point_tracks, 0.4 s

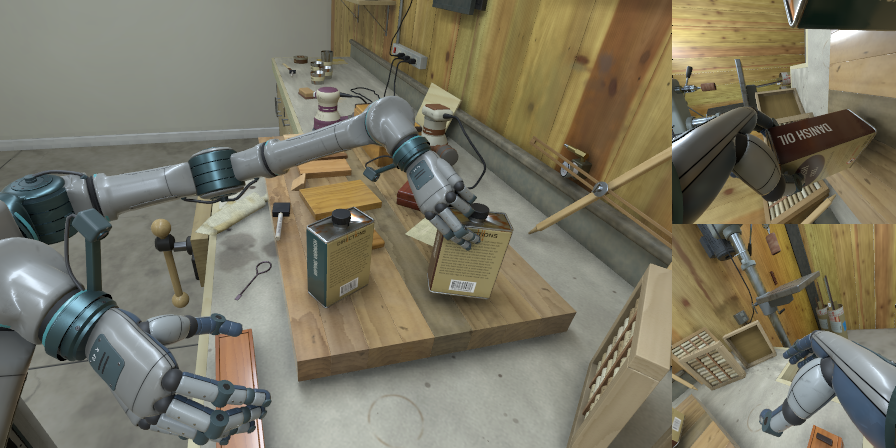R -93 138 384, 78 20 60, 44 50 -75, 80, tips 14 0 122, 21 95 121, 4 95 123, -13 96 119, -27 95 102. L 210 8 628, 76 59 28, 12 -55 83, 50, tips 17 -14 123, 23 -79 123, 6 -78 123, -8 -28 64, -17 -31 57. Camera 557, 2 -83 -55
0: (104.9, 363.3, 0.312)
1: (229.4, 326.7, 0.421)
2: (256.2, 404.2, 0.347)
3: (0.014, 0.000, 0.122)
4: (0.021, 0.095, 0.121)
5: (0.004, 0.095, 0.123)
6: (-0.013, 0.096, 0.119)
7: (-0.027, 0.095, 0.102)
10: (412.4, 182.3, 0.594)
11: (461.0, 216.3, 0.657)
12: (467.8, 240.4, 0.600)
13: (0.017, -0.014, 0.123)
14: (0.023, -0.079, 0.123)
15: (0.006, -0.078, 0.123)
16: (-0.008, -0.028, 0.064)
17: (-0.017, -0.031, 0.057)

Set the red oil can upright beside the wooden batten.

0: (103.1, 362.9, 0.312)
1: (228.1, 326.2, 0.421)
2: (254.8, 403.8, 0.346)
10: (409.9, 194.5, 0.607)
11: (458.6, 228.5, 0.664)
12: (463.8, 248.0, 0.619)
13: (0.017, -0.053, 0.109)
14: (0.022, -0.059, 0.120)
15: (0.005, -0.056, 0.116)
16: (-0.008, -0.029, 0.063)
17: (-0.016, -0.031, 0.058)
